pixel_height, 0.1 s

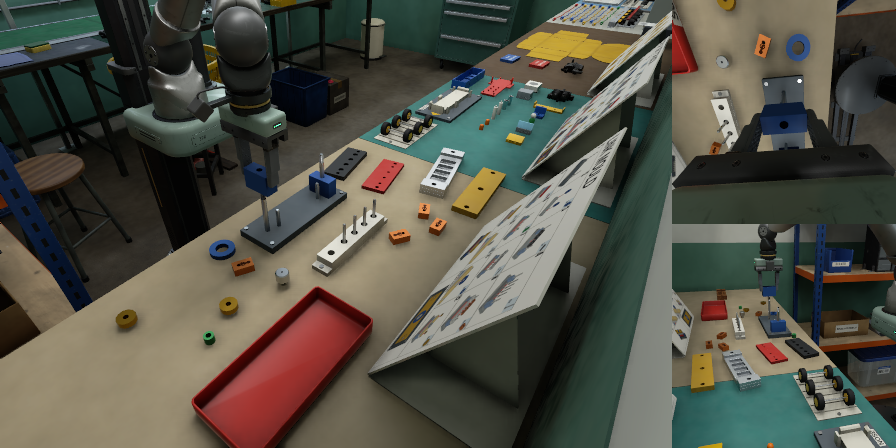R -135 369 604, 0 100 0, -79 -1 62, 56. Camera 516, 0 63 78, 100 0 0

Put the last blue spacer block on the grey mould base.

R259175142500500500490
